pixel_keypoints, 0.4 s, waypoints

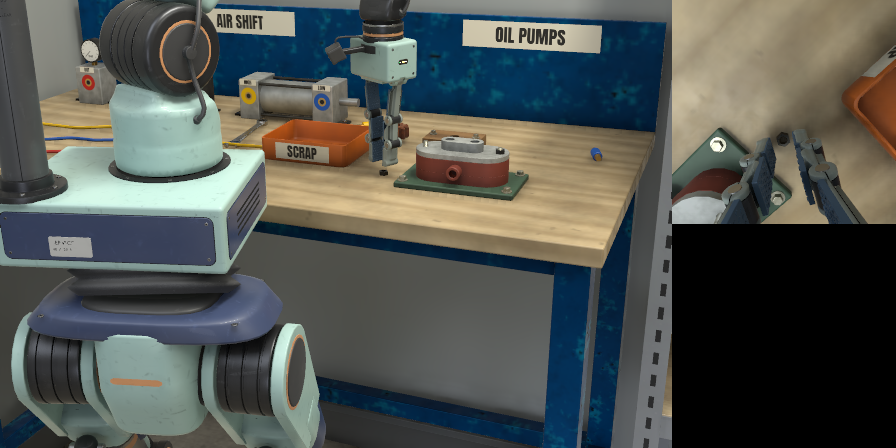R 77 -119 1533, 2 93 37, -61 -28 74, 21. Camera 487, -2 -93 -36

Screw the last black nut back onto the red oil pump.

R546298505554410505538402505
